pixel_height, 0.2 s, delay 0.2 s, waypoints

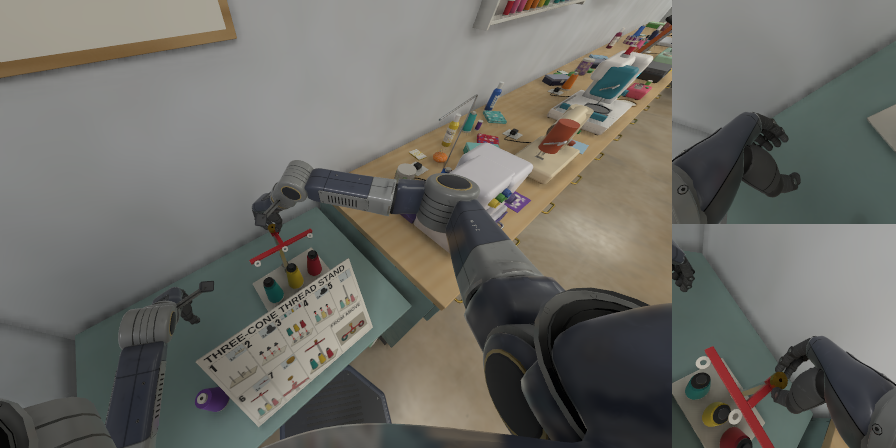R -189 524 409, 1 100 0, -88 0 47, 19, tips 15 28 125, 24 63 125, 7 62 125, -9 41 57, -21 40 52. L -401 635 198, 0 100 0, 70 0 -72, 50, tips 15 -15 124, 21 -79 126, 4 -79 125, -12 -80 122, -27 -82 109. Base. Camera 822, 0 78 62, 100 0 0

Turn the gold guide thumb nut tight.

R271225298500579500486t502514496i499493498m500493497r499503498l500500500 L190310188500500500501t500500500i500500500m500500500r500500500 B500500500
